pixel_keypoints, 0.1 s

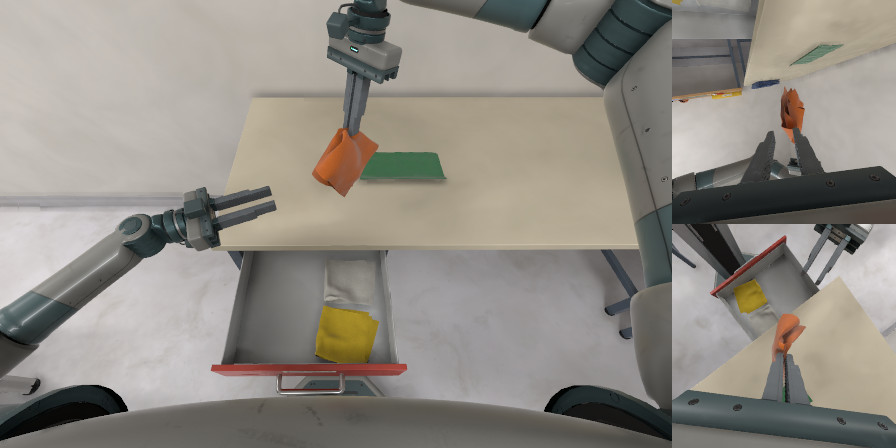R 32 -205 591, -10 64 76, -70 -59 40, 5. L -149 -54 610, 93 -30 19, -36 -77 53, 33. Base. Head 0 55. Camera 1510, 0 -57 -82

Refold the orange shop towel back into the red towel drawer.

R522263501520359499508351500 L384474561436444535438470534 B500500500
